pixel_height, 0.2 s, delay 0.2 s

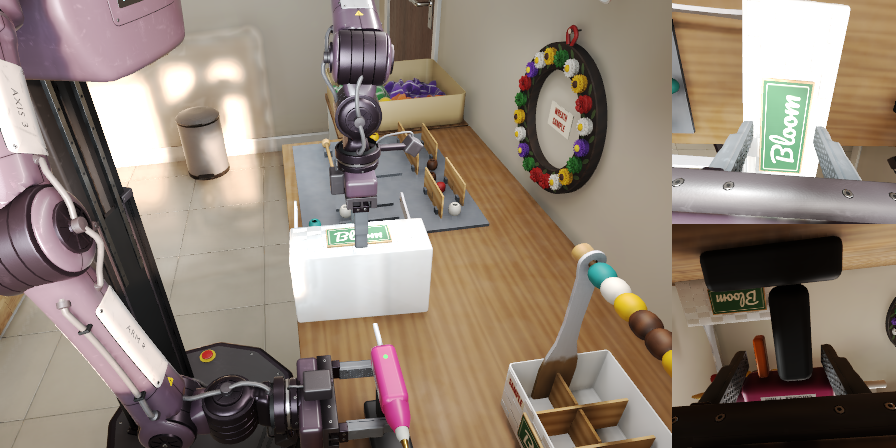R 44 560 399, 99 4 10, -10 -1 99, 74. L 16 482 673, -1 100 -1, 7 -1 -100, 62. Base. Camera 656, -3 57 82, 100 5 0

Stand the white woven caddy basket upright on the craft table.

R350397098514496507500 L358204201471504507468 B500500500
